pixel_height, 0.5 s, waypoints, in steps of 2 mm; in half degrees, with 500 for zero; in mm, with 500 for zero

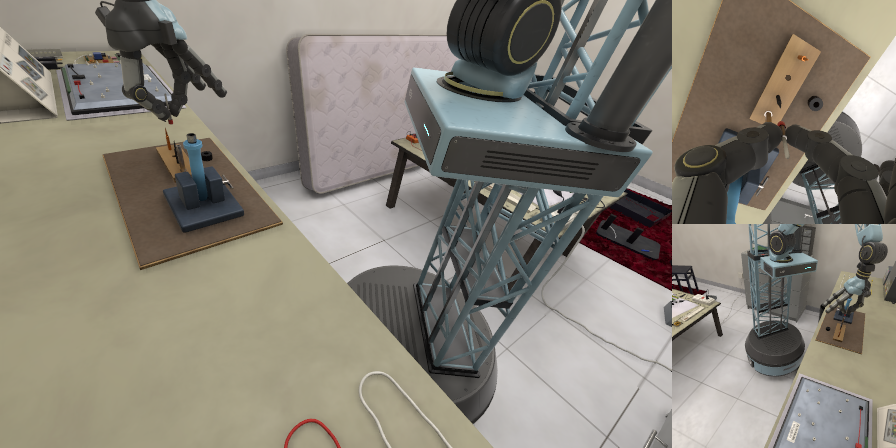R -300 245 637, 4 99 9, 48 -10 87, 1, tips 0 -14 175, 30 112 167, 0 11 178, -30 112 167. Camera 1209, 6 61 79, 99 -10 0

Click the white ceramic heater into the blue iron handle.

R179097509500500499499t500506497i500488507m500489496r500488507
